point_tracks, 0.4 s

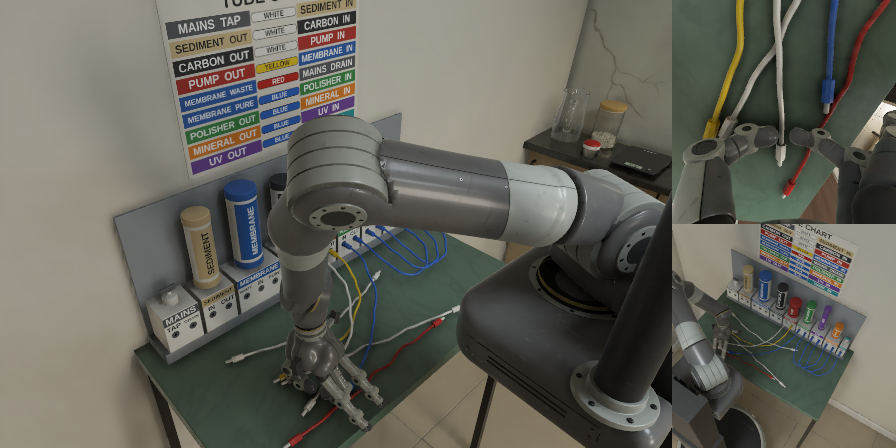R -35 352 1009, 7 86 51, 86 21 -46, 13, tips 0 -19 157, 30 125 157, 0 17 160, -30 123 159. Base. Camera 1715, 0 -84 -55
0: (312.8, 351.3, 0.948)
1: (311.6, 390.2, 1.017)
2: (325.0, 396.0, 1.002)
3: (0.000, -0.019, 0.157)
4: (0.030, 0.125, 0.157)
5: (0.000, 0.017, 0.160)
6: (-0.030, 0.123, 0.159)
base: (0.000, 0.000, 0.000)

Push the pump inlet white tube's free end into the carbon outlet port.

0: (311.5, 354.4, 0.948)
1: (312.0, 393.8, 1.015)
2: (321.6, 398.0, 1.004)
3: (0.000, -0.014, 0.155)
4: (0.030, 0.119, 0.162)
5: (0.000, 0.010, 0.157)
6: (-0.030, 0.121, 0.160)
